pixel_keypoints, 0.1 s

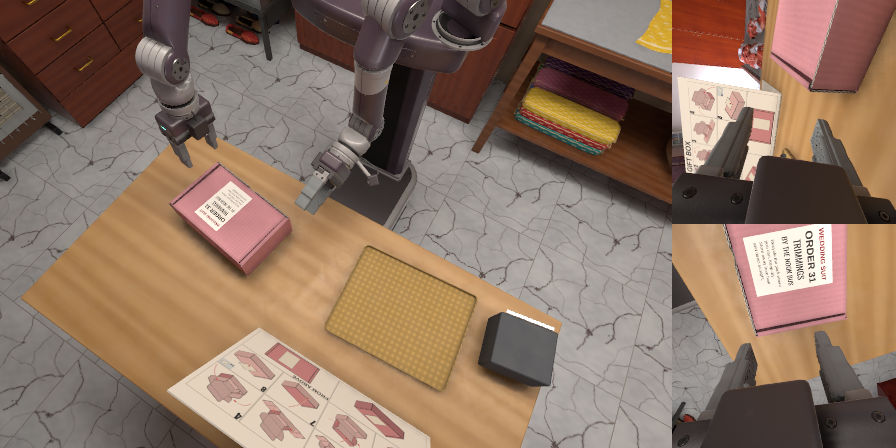R -296 -158 798, -7 48 87, -63 66 -41, 60. L -65 -42 831, -59 81 4, 22 11 97, 60. Base. Camera 1656, 1 -42 -91

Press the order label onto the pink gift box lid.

done
